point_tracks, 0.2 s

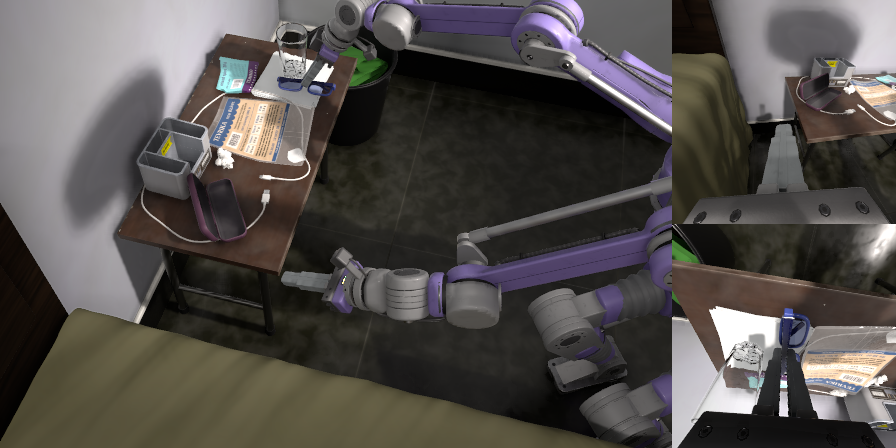R -66 -332 1644, -46 44 77, -21 79 -57, 7. L -81 97 1262, -81 -6 58, 37 -82 44, 0. Camera 1194, 1 -58 -81
0: (329.9, 45.3, 1.551)
1: (307.7, 74.4, 1.651)
2: (305.0, 82.4, 1.636)
10: (344.8, 285.1, 1.192)
11: (291.2, 273.1, 1.266)
12: (286.7, 282.8, 1.257)

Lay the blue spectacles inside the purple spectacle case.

0: (329.7, 42.6, 1.507)
1: (306.8, 72.1, 1.608)
2: (303.1, 79.9, 1.592)
10: (344.8, 285.2, 1.192)
11: (291.2, 273.2, 1.266)
12: (286.7, 282.9, 1.257)
